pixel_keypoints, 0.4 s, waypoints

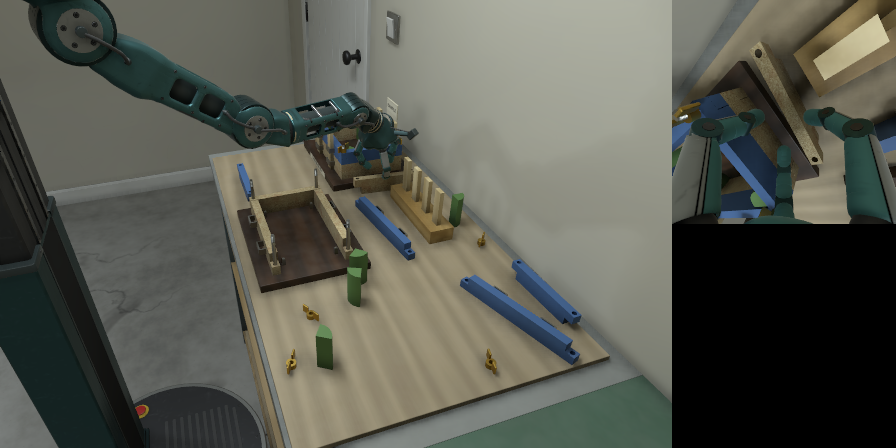R 122 -157 1341, 15 63 76, -71 60 -36, 53, tips 0 -35 152, 31 18 152, -30 17 152. Base. Camera 709, -2 -83 -56

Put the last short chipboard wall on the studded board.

R539380515553417515533441514t500500500i500500500m500500500
